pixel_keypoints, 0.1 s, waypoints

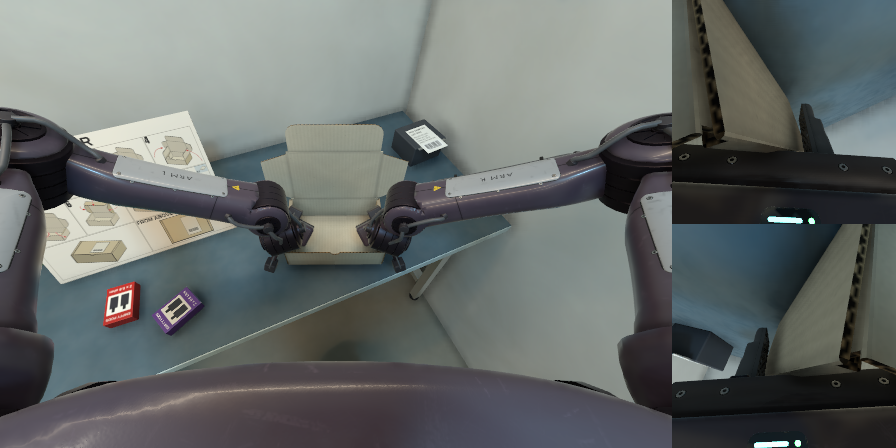R 109 -11 714, 4 -16 99, -88 46 11, 32. L -116 -12 714, -6 -16 99, -88 -46 -13, 33. Base. Head 0 56. Camera 1420, 0 -56 -83

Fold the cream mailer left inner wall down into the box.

R545511523547491518532501518 L451511523450490518463501518 B500500500 E499500
